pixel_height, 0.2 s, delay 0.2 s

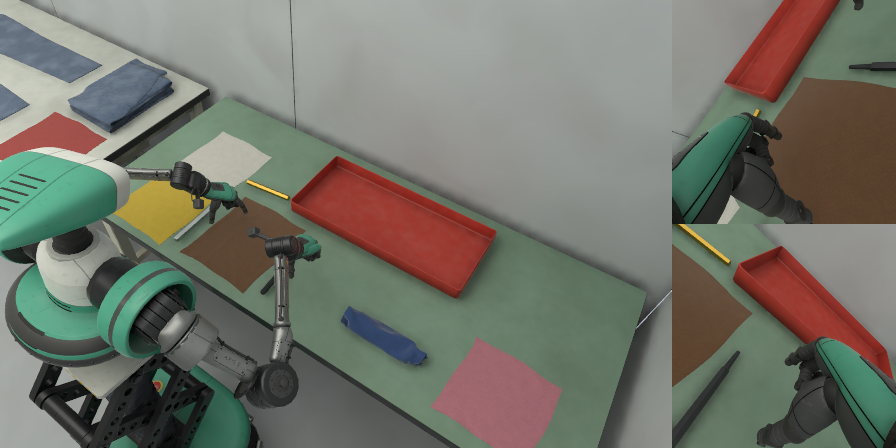R -70 1182 878, 1 100 0, 50 -1 87, 59, tips 15 -4 124, 15 97 126, 6 44 74, -10 40 66, -21 39 60. L -305 1194 1064, 1 100 -1, -91 1 -41, 65, tips 15 8 124, 15 -101 125, 6 -44 74, -10 -40 66, -22 -40 60. Base. Camera 1274, 2 76 65, 100 -3 0

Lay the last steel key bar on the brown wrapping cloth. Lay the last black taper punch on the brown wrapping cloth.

R297260093500483500473t500520483i500482482m500500500r500500500l500500500 L223213080500511500472t500481489i501521484m500500500r500500501l500500500 B500500500
